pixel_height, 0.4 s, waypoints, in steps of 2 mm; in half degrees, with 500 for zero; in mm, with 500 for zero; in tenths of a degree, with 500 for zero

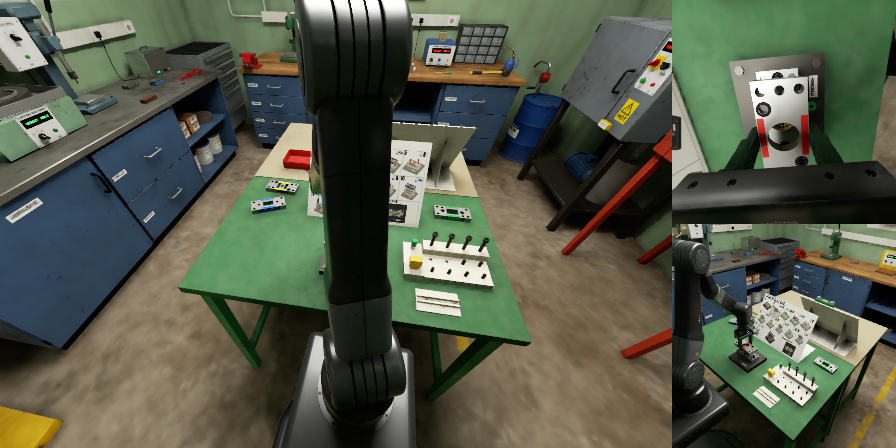R 34 577 519, 0 100 0, -17 0 -99, 58. Base. Camera 1538, 0 70 71, 100 0 0

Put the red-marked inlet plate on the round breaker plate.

R349239476501503500490 B500500500
